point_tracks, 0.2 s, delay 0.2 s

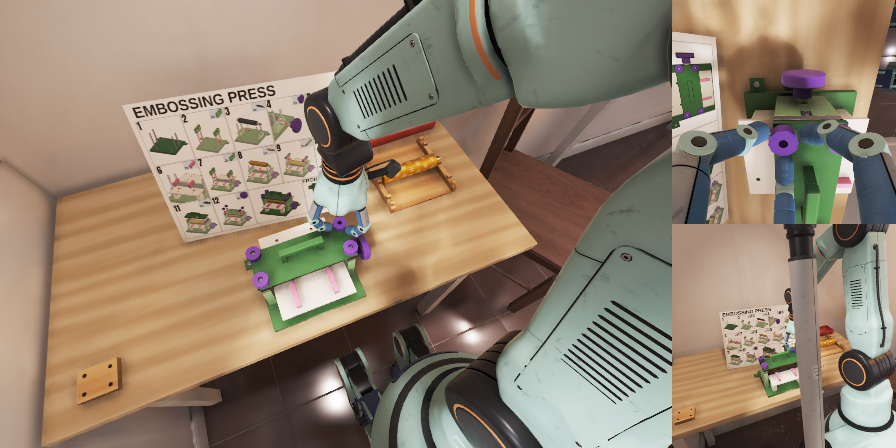R 8 -5 588, -1 50 87, -16 85 -49, 31, tips 0 -23 146, 19 13 145, -20 12 146. Base. Head -22 60. Camera 642, 0 -50 -87
0: (340.8, 181.2, 0.484)
1: (341.4, 209.0, 0.601)
2: (337.3, 231.9, 0.576)
3: (0.000, -0.023, 0.146)
4: (0.019, 0.013, 0.145)
5: (-0.020, 0.012, 0.146)
base: (0.000, 0.000, 0.000)
head: (-0.383, 1.048)

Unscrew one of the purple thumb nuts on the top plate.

0: (340.7, 181.0, 0.484)
1: (352.5, 214.2, 0.594)
2: (326.1, 225.4, 0.582)
3: (0.000, -0.026, 0.147)
4: (0.022, 0.013, 0.146)
5: (-0.023, 0.013, 0.147)
head: (-0.382, 1.046)
